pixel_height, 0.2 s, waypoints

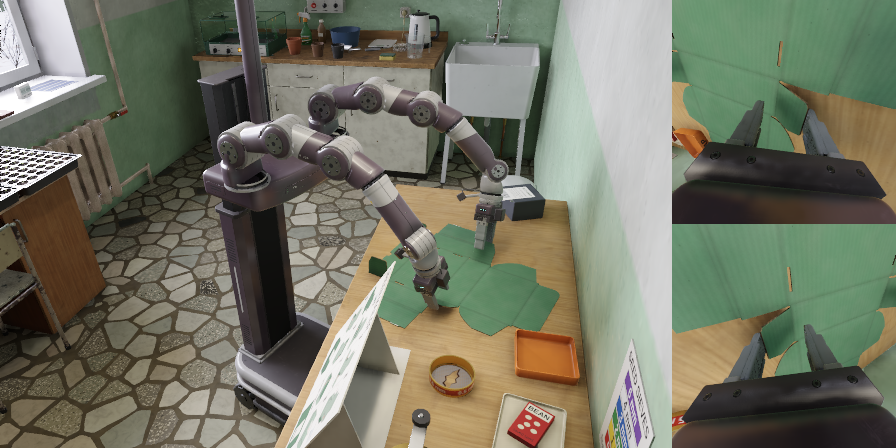R 228 899 1081, 29 92 25, 53 -37 76, 55. L 404 898 1314, -14 92 -35, 59 37 72, 55. Base. Camera 947, -3 52 85, 100 5 0

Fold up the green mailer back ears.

R443281072501500499499 L479241071499500501499 B501500500
